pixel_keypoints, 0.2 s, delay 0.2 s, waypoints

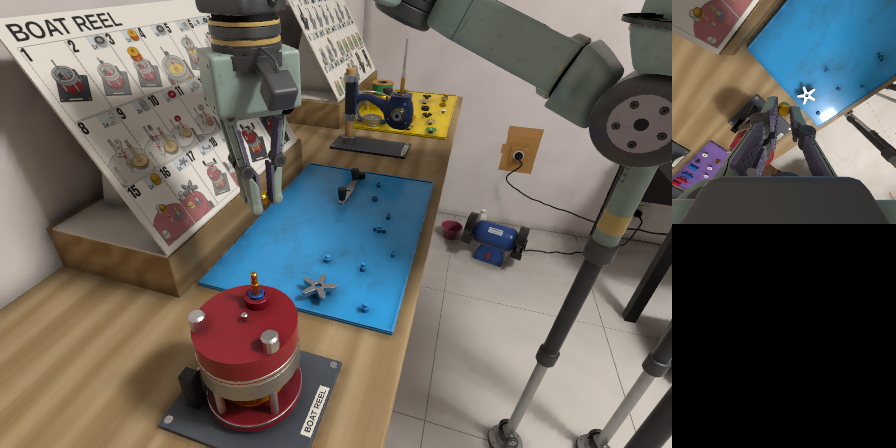R -83 -39 447, -1 83 55, 87 -26 41, 15. Camera 387, 1 -84 -55

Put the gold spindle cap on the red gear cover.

R403277357407466387427461371
